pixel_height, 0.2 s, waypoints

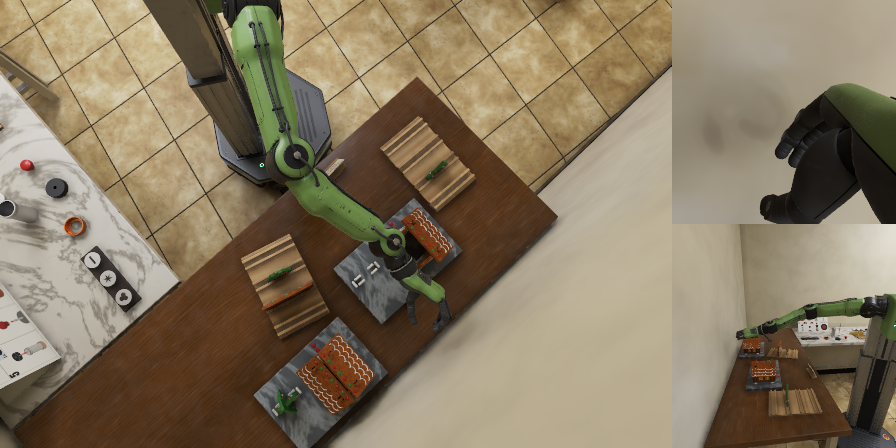R 215 1157 -54, -3 48 -88, 97 -19 -14, 36, tips 15 21 124, 21 72 125, 4 72 125, -12 73 122. Base. Camera 1397, 0 99 16, 100 0 0

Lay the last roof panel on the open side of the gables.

R396311190495532513499t500500500i500499500m500500500 B500500500
